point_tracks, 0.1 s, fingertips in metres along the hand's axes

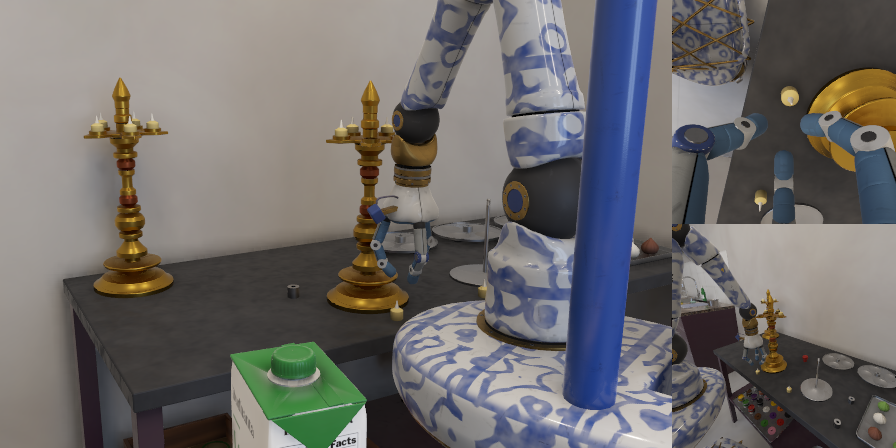R 118 77 1184, -3 96 29, -31 -28 91, 33, tips 0 -25 147, 21 13 146, -21 12 147. Base. Camera 443, 0 -97 -24
0: (409.8, 199.6, 1.149)
1: (412.0, 274.7, 1.159)
2: (399.4, 263.8, 1.208)
3 thumb: (0.000, -0.025, 0.147)
4 index: (0.021, 0.013, 0.146)
5 middle: (-0.021, 0.012, 0.147)
base: (0.000, 0.000, 0.000)

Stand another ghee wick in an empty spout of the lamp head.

0: (403.6, 205.7, 1.152)
1: (405.7, 280.5, 1.162)
2: (391.9, 269.6, 1.210)
5 middle: (-0.022, 0.012, 0.146)
